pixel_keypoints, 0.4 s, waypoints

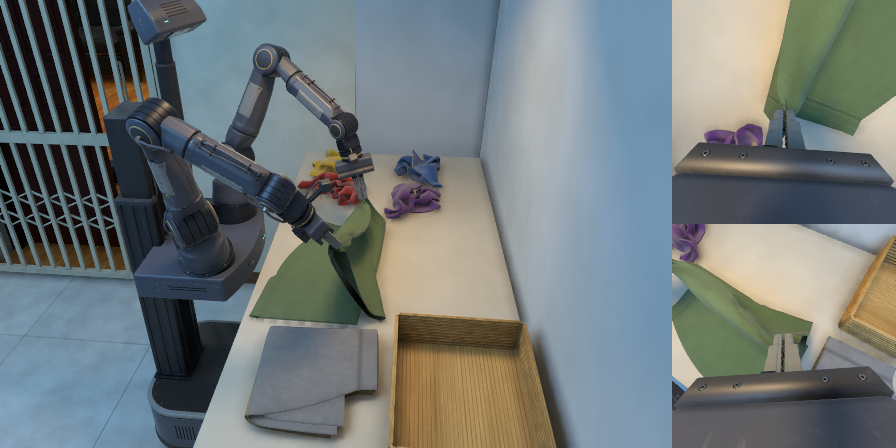R -3 45 1365, 57 50 66, 48 45 -75, 2. L 83 -90 1739, 27 89 38, -96 25 11, 3. Base. Camera 973, -1 -85 -52

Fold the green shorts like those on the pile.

R440504509465534516472541514 L501409507510462507514460507 B500500500
